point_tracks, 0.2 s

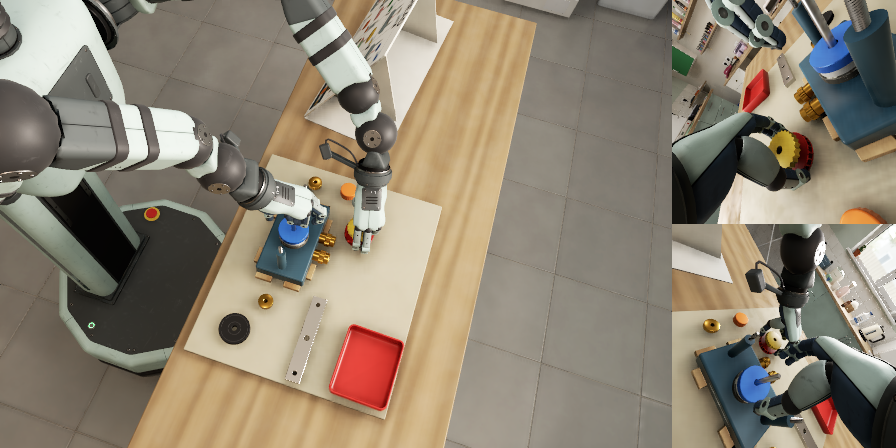R -74 -13 907, -6 42 90, 100 1 6, 64, tips 13 1 105, 20 77 105, 5 77 106, -8 34 55. L 44 13 1005, -6 44 90, 0 -90 44, 50, tips 13 -9 104, 20 -71 105, 5 -72 105, -9 -36 47. Base. Camera 936, 5 -43 -90
0: (290.5, 180.2, 0.798)
1: (266.8, 215.0, 0.904)
2: (316.1, 215.3, 0.909)
3: (0.013, 0.001, 0.105)
4: (0.020, 0.077, 0.105)
5: (0.005, 0.077, 0.106)
6: (-0.008, 0.034, 0.055)
10: (365.5, 199.2, 0.898)
11: (358.1, 213.2, 1.020)
12: (358.9, 246.6, 0.990)
13: (0.013, -0.009, 0.104)
14: (0.020, -0.071, 0.105)
15: (0.005, -0.072, 0.105)
16: (-0.009, -0.036, 0.047)
base: (0.000, 0.000, 0.000)

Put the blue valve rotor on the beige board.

0: (291.3, 191.5, 0.828)
1: (268.4, 223.9, 0.934)
2: (316.1, 224.1, 0.939)
3: (0.012, 0.001, 0.105)
5: (0.005, 0.077, 0.105)
10: (365.2, 200.6, 0.901)
11: (358.0, 217.9, 1.021)
12: (358.7, 244.1, 0.997)
13: (0.014, -0.027, 0.102)
14: (0.019, -0.064, 0.105)
15: (0.005, -0.062, 0.104)
16: (-0.009, -0.035, 0.048)
